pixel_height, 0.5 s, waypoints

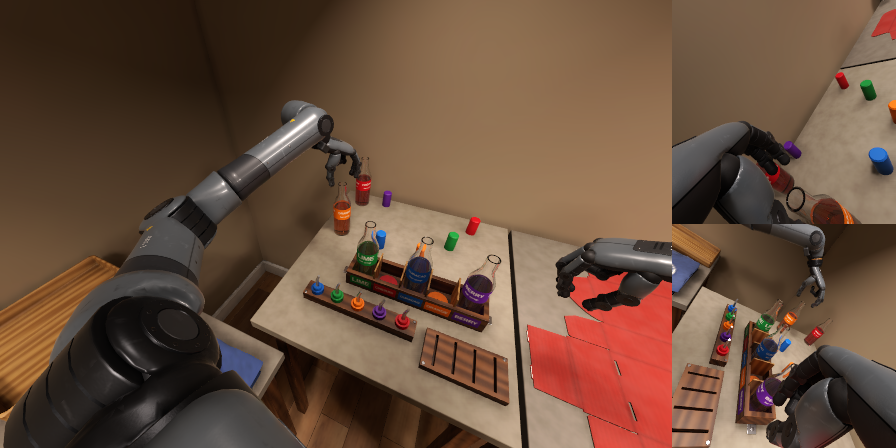R 395 359 248, -4 100 4, -61 -6 79, 16, tips 17 31 124, 25 64 125, 6 63 125, -13 40 67. L 21 387 677, 5 100 4, -82 7 -57, 64, tips 17 -6 124, 27 -87 125, 6 -87 125, -13 -40 67. Base. Head 38 40. Camera 601, 0 64 77, 100 0 0

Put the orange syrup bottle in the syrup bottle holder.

R579294243500500500501t500500500i500499500r500500500 L341201123500500500499t500500500i500500500m500500500r500499499 B500500500
